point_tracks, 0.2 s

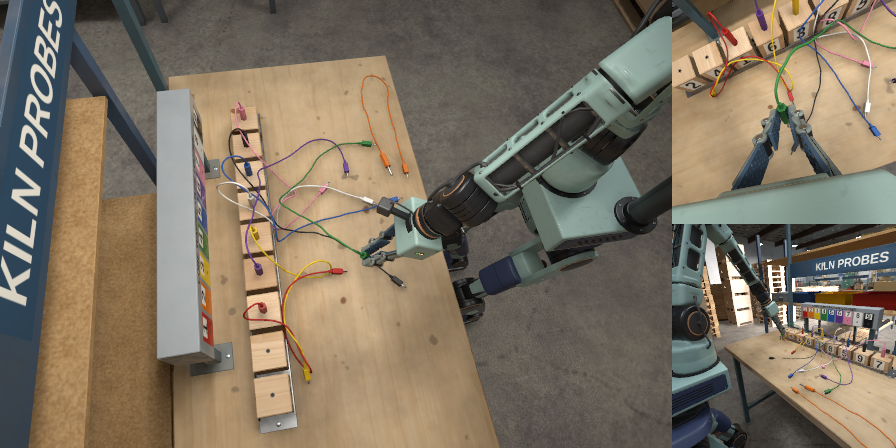R 74 65 890, -48 37 80, -1 -91 41, 16. Base. Camera 1008, 4 -41 -91
0: (405.3, 234.1, 0.795)
1: (370.8, 262.1, 0.883)
2: (370.0, 246.0, 0.898)
base: (0.000, 0.000, 0.000)

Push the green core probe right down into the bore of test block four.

0: (397.2, 256.0, 0.768)
1: (354.6, 278.9, 0.848)
2: (353.8, 269.3, 0.856)
